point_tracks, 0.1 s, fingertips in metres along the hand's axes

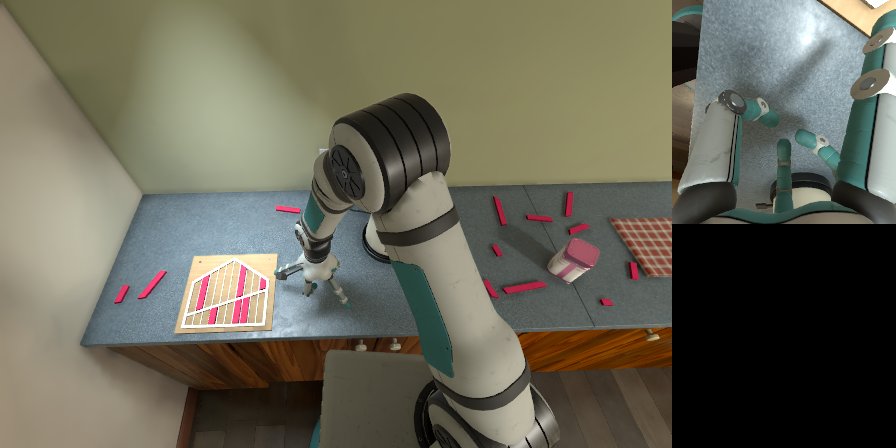R -51 162 917, -1 58 81, 43 -73 53, 27, tips 0 -22 133, 113 -36 129, 13 17 133, -12 17 132, -109 -35 133. Base. Camera 905, 0 -59 -81
0: (315.7, 258.7, 0.820)
1: (313.3, 286.1, 0.905)
2: (320.9, 272.7, 0.930)
3 thumb: (0.000, -0.022, 0.133)
4 index: (0.113, -0.036, 0.129)
5 middle: (0.013, 0.017, 0.133)
6 ring: (-0.012, 0.017, 0.132)
7 little: (-0.109, -0.035, 0.133)
base: (0.000, 0.000, 0.000)

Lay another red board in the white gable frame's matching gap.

0: (340.1, 259.3, 0.819)
1: (338.1, 287.4, 0.903)
2: (340.9, 272.8, 0.930)
4 index: (0.112, -0.036, 0.130)
7 little: (-0.111, -0.036, 0.131)
